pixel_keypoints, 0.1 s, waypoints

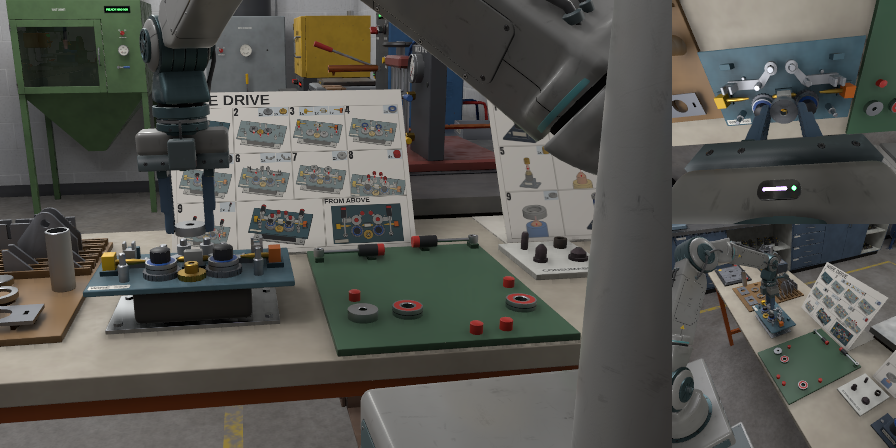R -190 -2 878, 2 96 26, 99 -5 13, 39. Base. Camera 358, -1 -96 -27

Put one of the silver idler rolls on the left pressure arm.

R319372529307506528345503527 B500500501
